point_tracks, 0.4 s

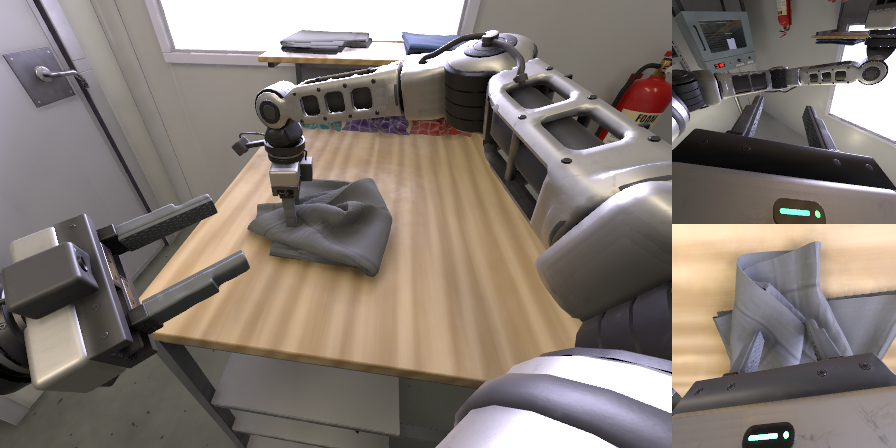R -89 -28 581, 0 76 65, -2 -65 76, 60. L -102 10 240, 81 -45 38, -58 -71 40, 56. Base. Head -34 40. Camera 1191, 0 -77 -64
0: (285.5, 155.8, 0.504)
1: (290.1, 221.8, 0.551)
2: (293.7, 198.0, 0.612)
10: (45.6, 316.3, 0.194)
11: (197.3, 204.4, 0.255)
12: (234.3, 269.7, 0.225)
base: (0.000, 0.000, 0.000)
head: (-0.600, 0.699)

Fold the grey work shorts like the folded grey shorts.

0: (285.5, 155.8, 0.504)
1: (290.6, 218.3, 0.559)
2: (293.2, 201.0, 0.604)
10: (45.1, 316.8, 0.194)
11: (197.0, 204.5, 0.254)
12: (234.2, 269.8, 0.224)
